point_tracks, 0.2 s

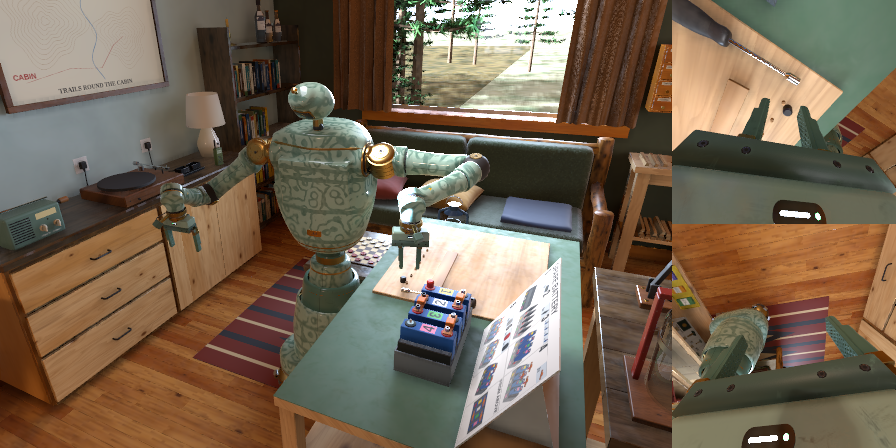R -564 81 1676, 5 87 49, -93 -14 34, 110. L 231 128 1410, 3 92 40, -99 -3 14, 40. Base. Camera 802, -2 -91 -41
0: (176.9, 216.4, 1.617)
1: (198.5, 247.2, 1.654)
2: (170.1, 241.9, 1.698)
10: (409.6, 228.8, 1.362)
11: (398.7, 263.2, 1.414)
12: (418.0, 263.9, 1.406)
base: (0.000, 0.000, 0.000)

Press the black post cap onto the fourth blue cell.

0: (177.0, 216.3, 1.617)
1: (198.5, 247.2, 1.654)
2: (170.1, 241.9, 1.698)
10: (406.0, 232.7, 1.404)
11: (395.2, 266.1, 1.455)
12: (413.9, 266.3, 1.451)
